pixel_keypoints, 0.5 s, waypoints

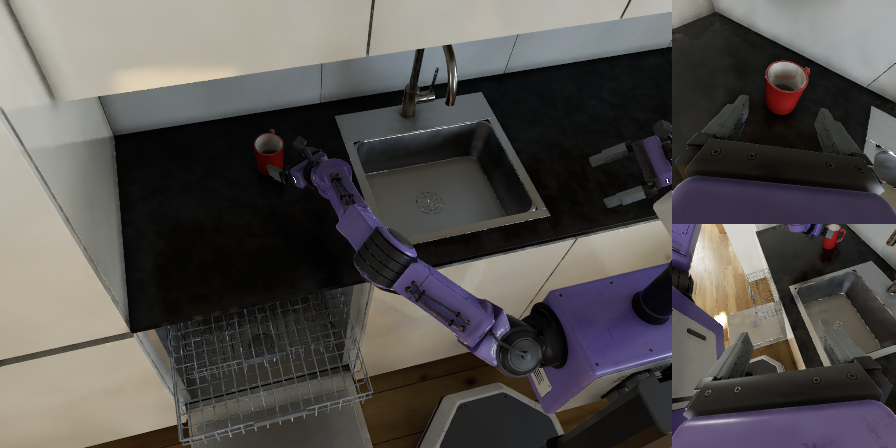R 560 -91 1231, -83 33 44, -7 -86 51, 94. L -120 -160 1497, -56 -28 78, 78 -50 38, 94. Camera 2191, 4 -55 -83

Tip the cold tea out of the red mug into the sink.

R826401500 L469417520463388518428418519
